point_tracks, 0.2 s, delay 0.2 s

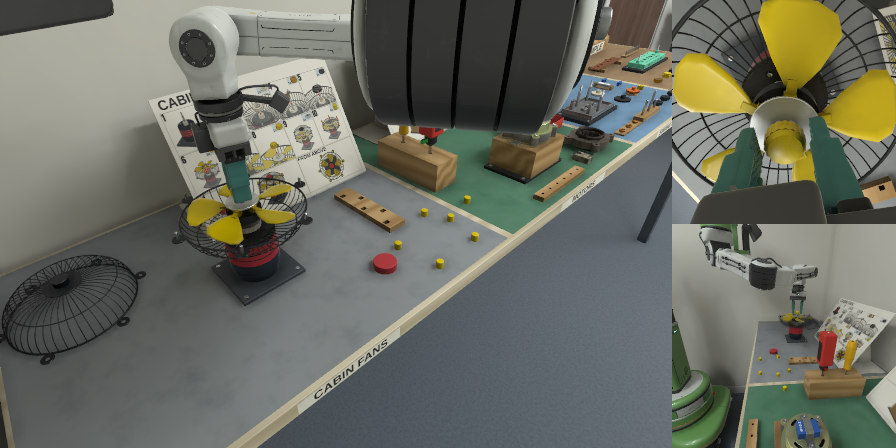R -159 -60 689, 6 81 59, -40 -52 75, 38. Base. Camera 531, -7 -81 -59
0: (221.3, 116.0, 0.619)
1: (241.8, 194.7, 0.668)
2: (233.6, 178.6, 0.711)
base: (0.000, 0.000, 0.000)

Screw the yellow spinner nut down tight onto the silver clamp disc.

0: (220.8, 115.9, 0.619)
1: (253.5, 187.9, 0.682)
2: (221.7, 184.7, 0.697)
